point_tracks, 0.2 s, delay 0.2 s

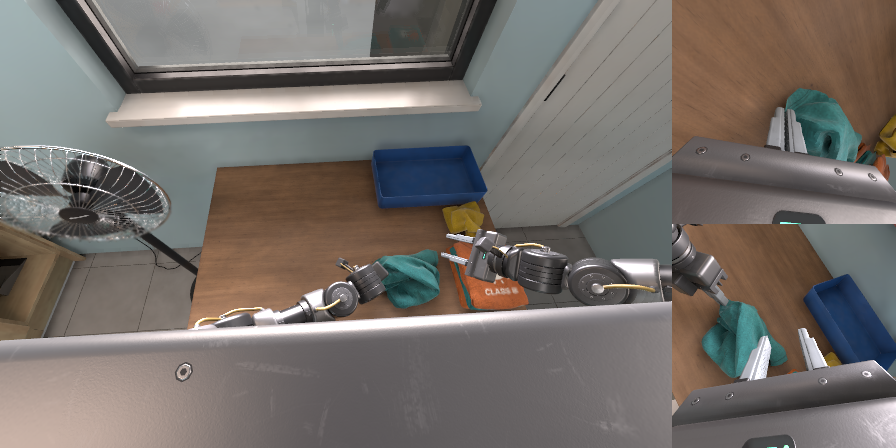R 296 59 705, -51 -15 85, 27 -96 -1, 40. L 108 170 840, 19 14 97, 73 -68 -4, 3. Base. Camera 855, 0 -48 -88
0: (495.2, 257.6, 0.603)
1: (445.5, 256.5, 0.705)
2: (451.9, 234.5, 0.704)
10: (367.0, 280.5, 0.723)
11: (372.5, 275.5, 0.840)
12: (367.1, 280.4, 0.840)
base: (0.000, 0.000, 0.000)

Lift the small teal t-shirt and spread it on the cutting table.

10: (368.6, 279.1, 0.694)
11: (373.4, 271.4, 0.811)
12: (367.5, 274.9, 0.813)
